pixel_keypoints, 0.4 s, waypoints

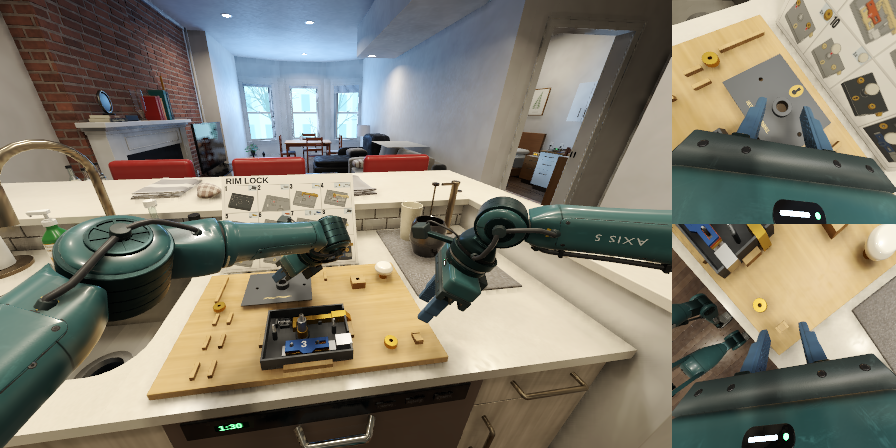R 173 156 462, -30 76 57, 33 -48 81, 41. L -125 119 602, -56 47 68, 61 -33 72, 48. Base. Camera 1358, 0 -91 -41

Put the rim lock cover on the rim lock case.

R629556504593638502592603502 L473545504459562503439582504
